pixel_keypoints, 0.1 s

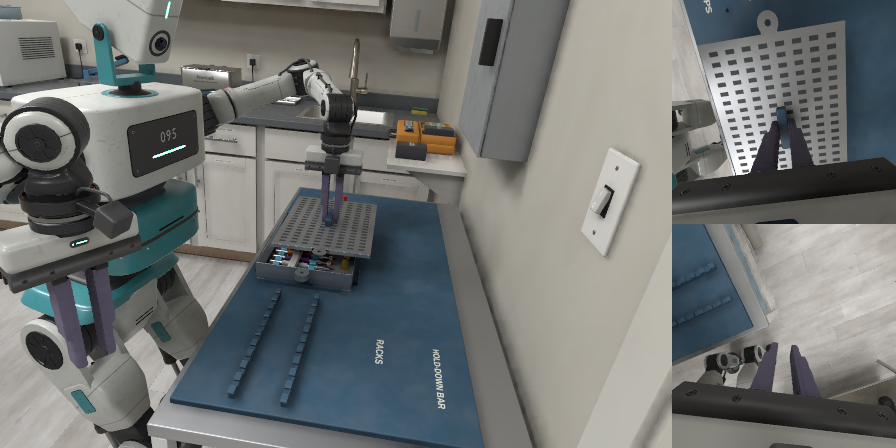R -292 149 522, -7 91 42, -63 28 -73, 22. L -13 -19 1060, -7 90 42, 99 12 -10, 16. Base. Camera 533, 7 -91 -42

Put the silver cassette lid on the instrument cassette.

R240552499275670499239696499 L486422479487494480478493478 B500500500
